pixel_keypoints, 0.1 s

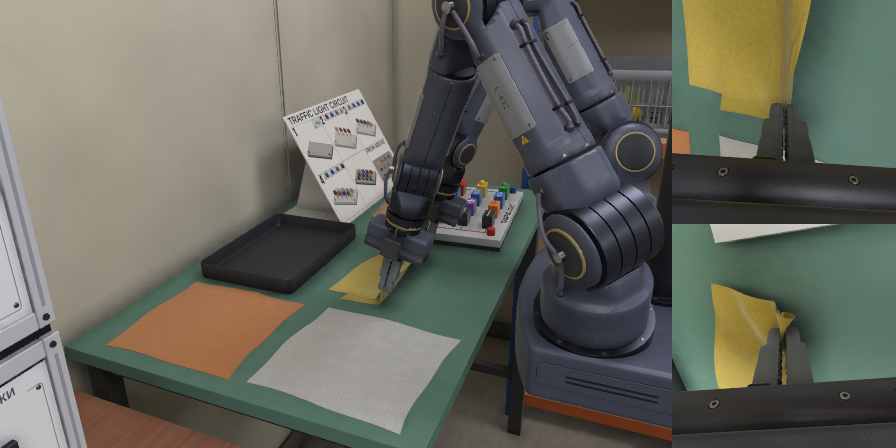R 184 42 1272, -20 86 46, 88 37 -31, 4. L 93 110 1111, -19 86 47, 87 37 -32, 2. Base. Camera 550, -4 -93 -37

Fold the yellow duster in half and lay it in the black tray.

R607459498584530499598539497 L572511497560597498552592497 B500500500
